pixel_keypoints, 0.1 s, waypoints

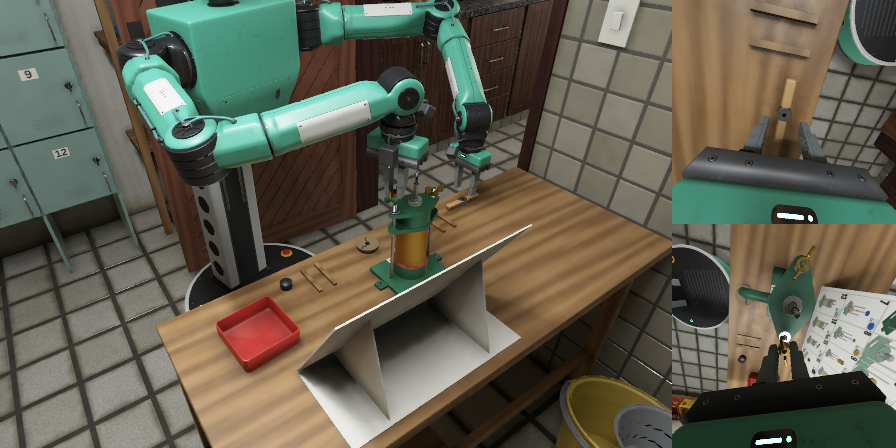R 121 -70 963, 3 81 59, 83 31 -47, 17. L 366 -105 1334, 4 81 58, -56 -47 69, 44. Base. Camera 768, -3 -81 -59

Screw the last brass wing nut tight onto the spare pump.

R559375506551451503563457507 L632386501 B500500500
